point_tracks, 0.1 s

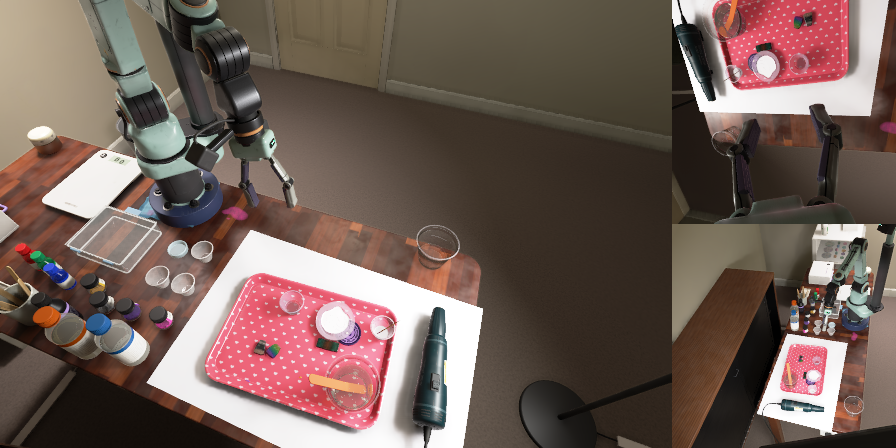R -97 -39 524, 15 75 64, -97 -2 25, 50. Camera 696, 1 -62 -79
0: (244.6, 121.2, 0.447)
1: (291.9, 196.9, 0.516)
2: (248.6, 196.6, 0.533)

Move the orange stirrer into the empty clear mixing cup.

0: (248.6, 159.6, 0.444)
1: (295.7, 231.5, 0.510)
2: (256.6, 223.6, 0.539)
